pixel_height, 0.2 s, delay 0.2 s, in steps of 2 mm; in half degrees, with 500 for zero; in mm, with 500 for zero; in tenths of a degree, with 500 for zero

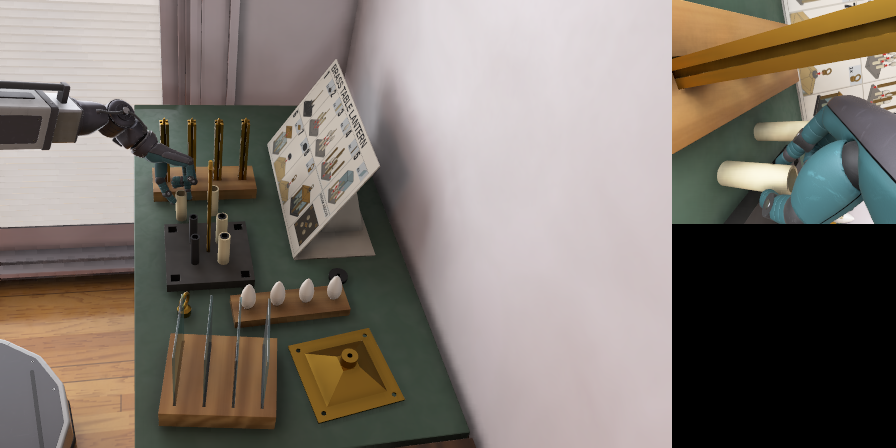R -205 1061 1195, 28 83 -48, 86 0 51, 9, tips 15 26 122, 16 64 122, 6 36 87, -9 31 78, -18 32 70. Base. Camera 1906, 10 67 73, 99 -15 0

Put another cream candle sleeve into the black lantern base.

R181193426500500500491t502513496i502487497m501497494r501499494l502499495
